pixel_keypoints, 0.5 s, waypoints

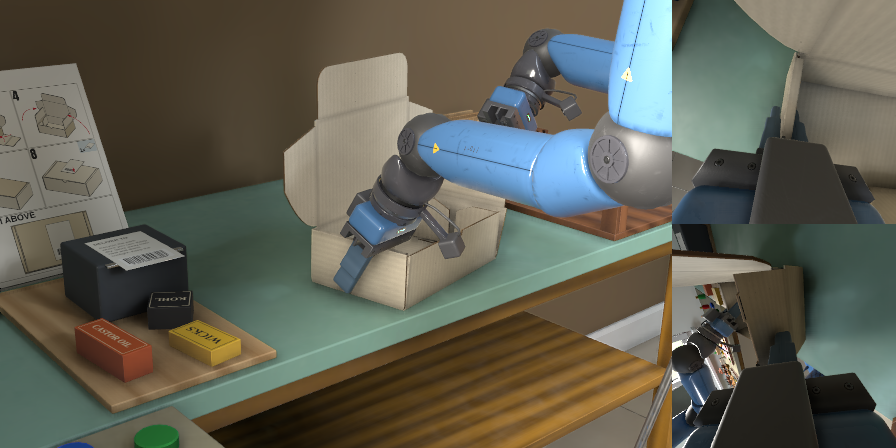R 216 -78 1356, -50 83 -24, 38 46 80, 0. L 20 70 1193, -41 73 55, 62 -23 75, 13. Base. Camera 466, 0 -95 -32

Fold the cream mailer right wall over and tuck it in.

R678324501636405489648436512 L559487501522582498508590502 B500500500
